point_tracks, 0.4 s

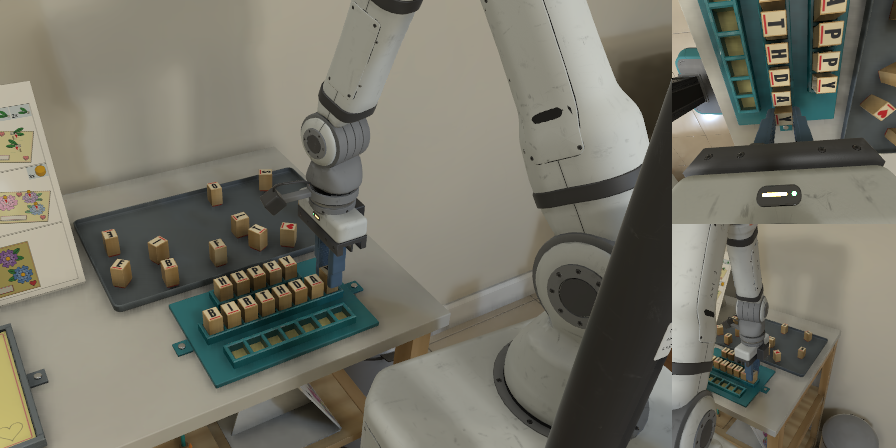R -10 71 997, -4 82 56, -51 -50 70, 23. Base. Camera 670, 5 -82 -57
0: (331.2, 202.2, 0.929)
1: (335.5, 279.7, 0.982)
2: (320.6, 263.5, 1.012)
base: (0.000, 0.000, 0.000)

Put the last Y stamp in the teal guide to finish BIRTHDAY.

0: (330.2, 207.6, 0.935)
1: (332.9, 282.7, 0.991)
2: (321.2, 269.9, 1.014)
